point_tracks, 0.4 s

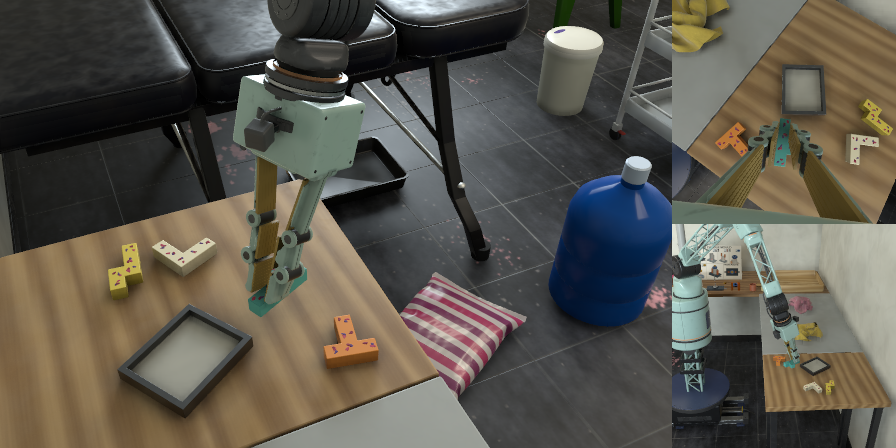R -82 66 859, -20 88 42, -77 -41 50, 20. Camera 1487, -1 -76 -65
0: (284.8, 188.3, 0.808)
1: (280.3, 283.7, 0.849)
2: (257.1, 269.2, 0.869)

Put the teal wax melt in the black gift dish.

0: (214.5, 236.7, 0.756)
1: (215.3, 335.2, 0.798)
2: (193.3, 323.2, 0.812)
